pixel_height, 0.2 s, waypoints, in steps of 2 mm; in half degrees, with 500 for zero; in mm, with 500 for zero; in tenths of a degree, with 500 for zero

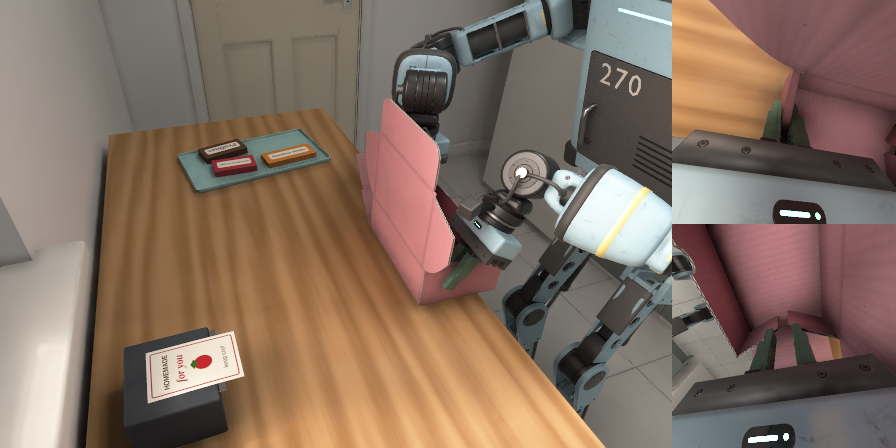R 151 499 768, -1 100 -1, -95 -2 -31, 24. L 190 526 558, -48 86 -15, -30 -1 95, 9. Base. Camera 1434, 1 60 80, 100 -1 0

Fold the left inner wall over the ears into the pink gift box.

R408197462502499499501 L446282450499499499498 B500500500
